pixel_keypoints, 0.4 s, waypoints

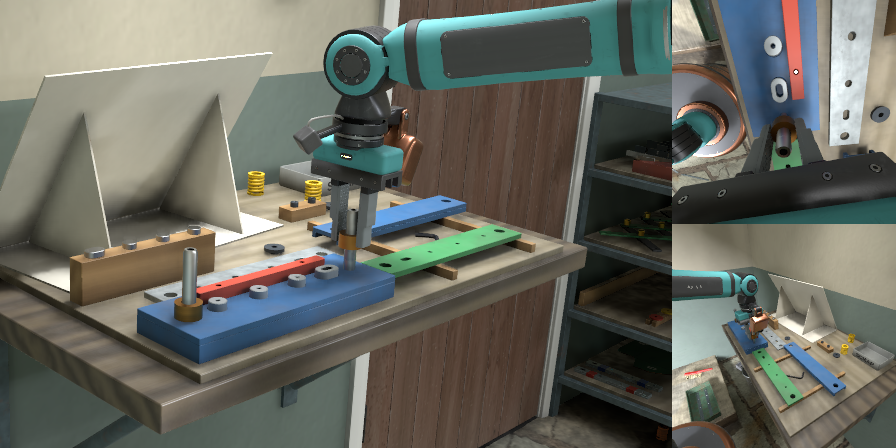R 20 13 1344, -7 96 29, -80 -23 56, 29. Base. Camera 493, 7 -95 -29

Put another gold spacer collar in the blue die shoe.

R519416507518552513506546501 B500500500
